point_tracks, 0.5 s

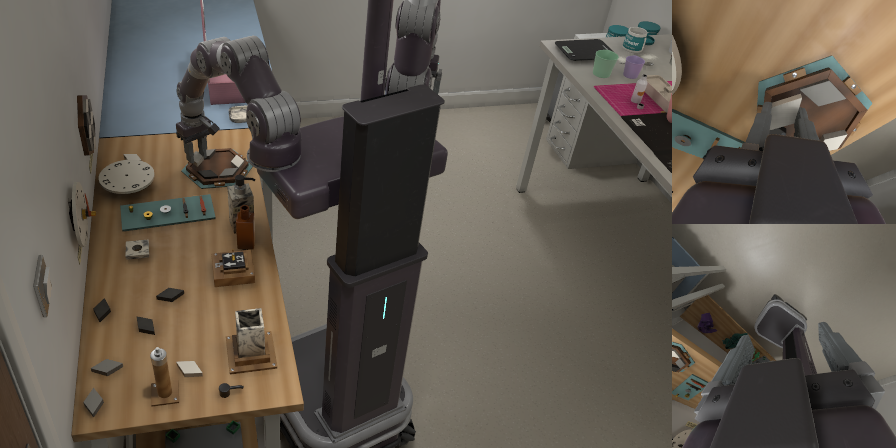R 239 -383 2113, -4 76 64, 97 18 -15, 94. L -428 -210 2204, -4 77 64, 75 -39 53, 35. Base. Camera 1336, 5 -76 -64
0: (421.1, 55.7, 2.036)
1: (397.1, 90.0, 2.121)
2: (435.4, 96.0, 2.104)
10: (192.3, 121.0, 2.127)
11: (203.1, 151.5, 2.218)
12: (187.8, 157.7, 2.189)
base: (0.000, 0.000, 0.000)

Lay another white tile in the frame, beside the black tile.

10: (192.1, 121.9, 2.127)
11: (201.8, 152.9, 2.216)
12: (188.7, 158.1, 2.191)
